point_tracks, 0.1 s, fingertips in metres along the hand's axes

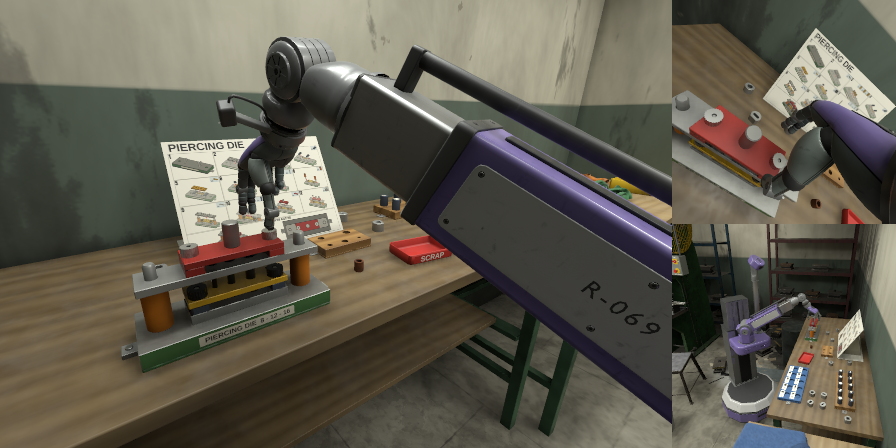R -127 -17 505, -5 96 29, -58 -26 77, 75, tips 15 2 122, 24 92 122, 6 93 122, -9 31 78, -18 32 70. Base. Camera 323, 0 -95 -33
0: (254.3, 135.4, 0.470)
1: (268.8, 220.1, 0.468)
2: (245.9, 206.0, 0.541)
3 thumb: (0.015, 0.002, 0.122)
4 index: (0.024, 0.092, 0.122)
5 middle: (0.006, 0.093, 0.122)
6 ring: (-0.009, 0.031, 0.078)
7 little: (-0.018, 0.032, 0.070)
base: (0.000, 0.000, 0.000)

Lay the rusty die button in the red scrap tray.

0: (287.9, 140.8, 0.506)
1: (302.4, 219.3, 0.505)
2: (277.2, 206.1, 0.579)
5 middle: (0.006, 0.093, 0.123)
6 ring: (-0.009, 0.031, 0.077)
